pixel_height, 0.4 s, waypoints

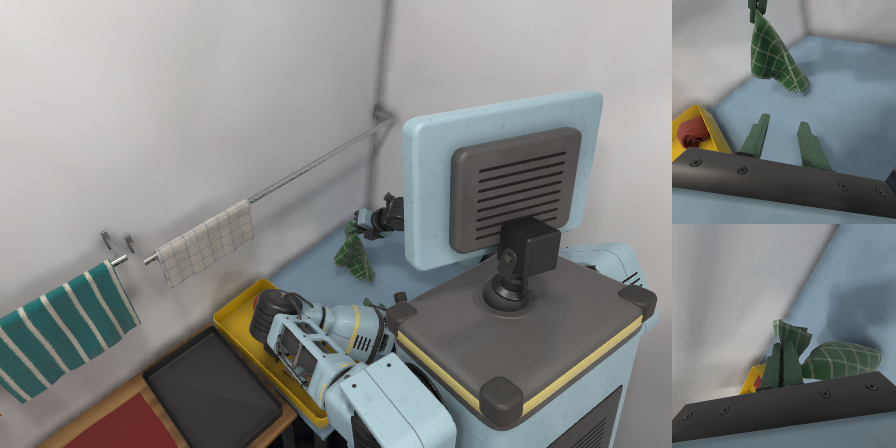R 69 908 902, -59 71 39, 80 59 14, 2. L 128 975 678, -24 48 84, 88 48 -3, 39. Base. Camera 1099, 2 70 72, 100 -2 0

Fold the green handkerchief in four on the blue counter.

R351222232501512500502 L371295140517491480500
